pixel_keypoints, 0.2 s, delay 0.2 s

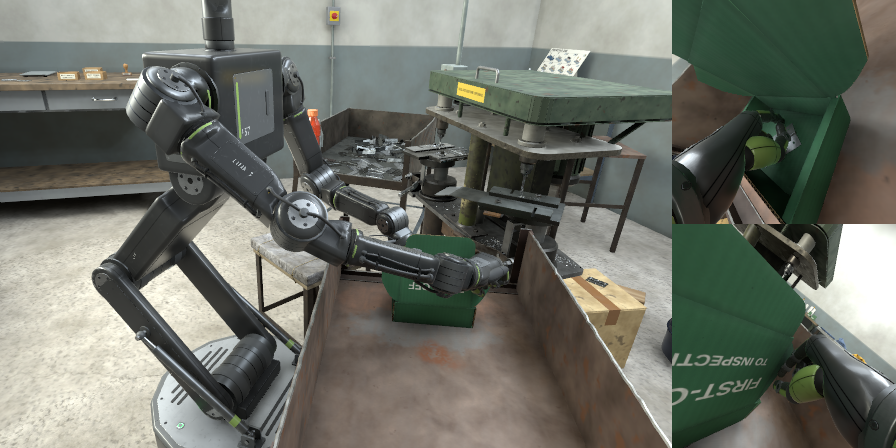R 333 145 992, 35 66 67, 65 -68 33, 0, tips 14 36 125, 16 55 124, 6 43 74, -10 40 66, -21 39 59. L 216 202 1112, 4 93 35, -70 -22 67, 0, tips 33 -78 94, 28 -110 121, 5 -40 64, -9 -38 59, -21 -37 54. Base. Camera 1253, 2 -91 -41

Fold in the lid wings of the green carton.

R632541526636595523643582525t501500500i499504502m500500500r500500500l500500501 L585557501579617504586621504t500500501i500503501m500500500r500500500l500500500 B500500500
